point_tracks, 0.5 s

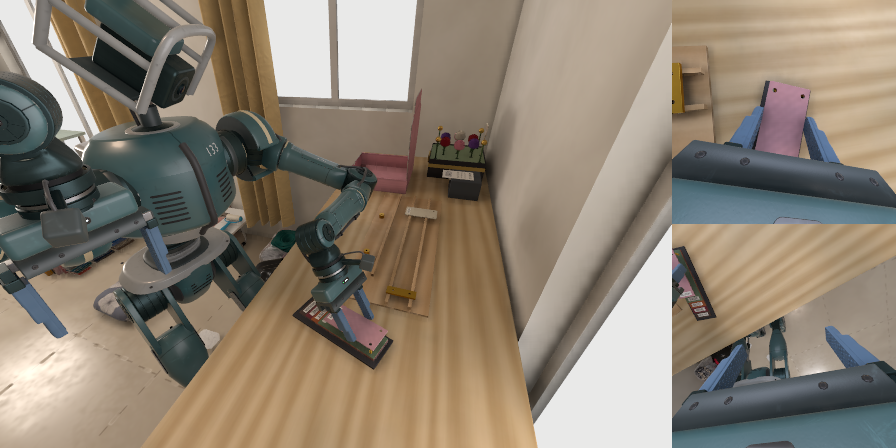R -270 82 365, 3 84 54, -57 46 -68, 110. L 48 208 623, 42 88 20, -61 44 -66, 57. Base. Camera 563, -3 -84 -54
0: (62.5, 204.1, 0.300)
1: (164.5, 261.1, 0.410)
2: (48.5, 327.2, 0.321)
10: (333.5, 274.1, 0.599)
11: (347.3, 335.8, 0.597)
12: (368.0, 311.4, 0.648)
base: (0.000, 0.000, 0.000)

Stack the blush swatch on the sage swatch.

0: (62.5, 204.1, 0.301)
1: (164.5, 261.1, 0.410)
2: (48.5, 327.2, 0.321)
10: (334.1, 275.7, 0.601)
11: (348.8, 336.1, 0.601)
12: (367.7, 313.7, 0.647)
